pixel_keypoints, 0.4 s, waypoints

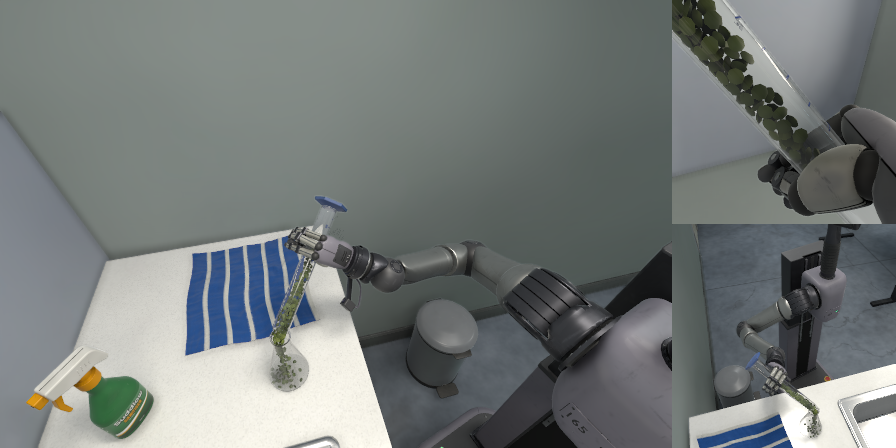R -85 37 617, -90 -28 33, -25 -28 -93, 0, tips 11 44 100, 18 40 104, 2 41 103, -10 39 102. Camera 687, -1 -73 -68

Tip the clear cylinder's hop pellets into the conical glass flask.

R512557493456528494451526494t507523485i498482490m502494496r500500500
